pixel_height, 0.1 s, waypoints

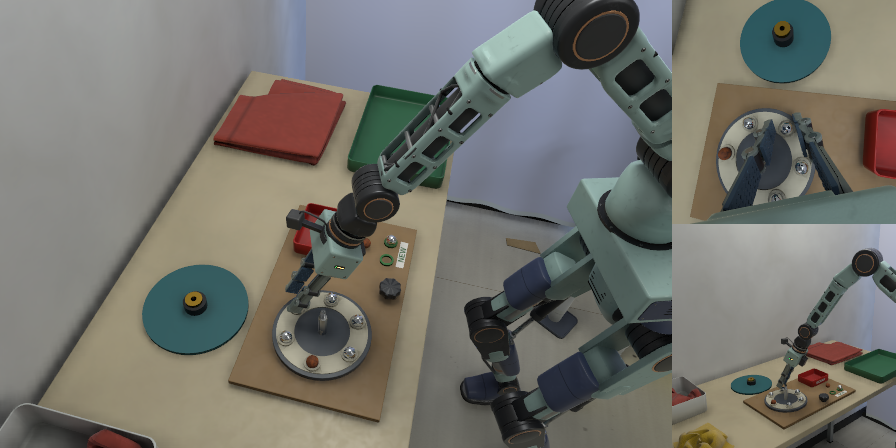R -32 824 552, -42 90 -6, -14 0 99, 31. Base. Camera 900, 4 75 66, 100 -5 0

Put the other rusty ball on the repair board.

R299289126500500500500 B501500500
